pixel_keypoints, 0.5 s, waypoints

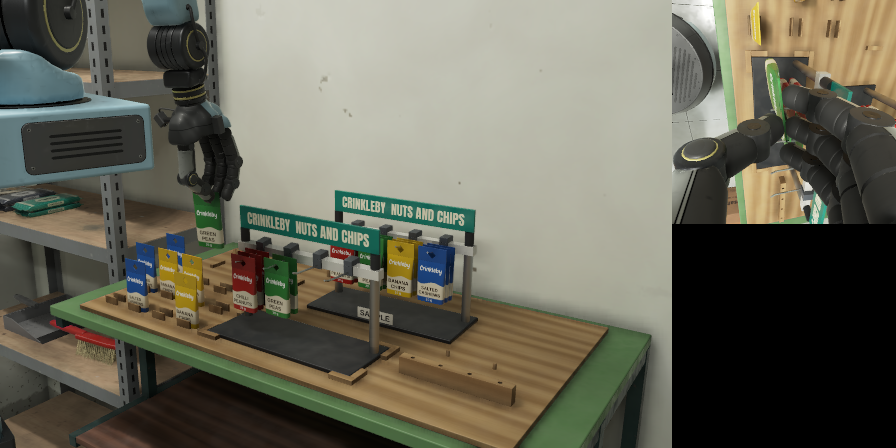R -241 -67 1369, 13 89 44, 57 -43 70, 0, tips 0 -11 175, 30 6 177, 0 10 178, -30 7 177. Camera 614, 0 -96 -26

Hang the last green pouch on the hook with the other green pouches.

R385419450397511454404503454t500503498i500499500m500496498r500500500
